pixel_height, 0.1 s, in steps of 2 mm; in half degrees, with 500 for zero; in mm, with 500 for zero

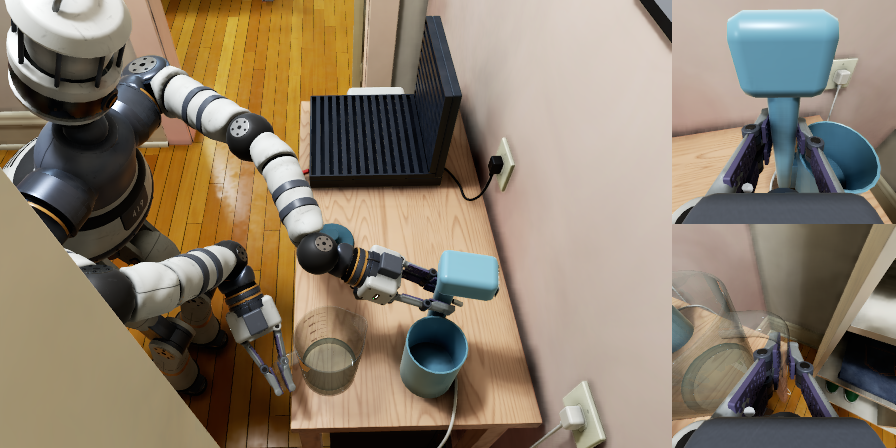R -96 840 295, 41 55 -73, -89 4 -46, 9. L 182 748 410, 93 33 -17, -18 0 -98, 28. Camera 1654, 0 80 60, 100 0 0

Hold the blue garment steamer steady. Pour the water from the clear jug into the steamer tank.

R282386417500500499491 L443296453500500500472
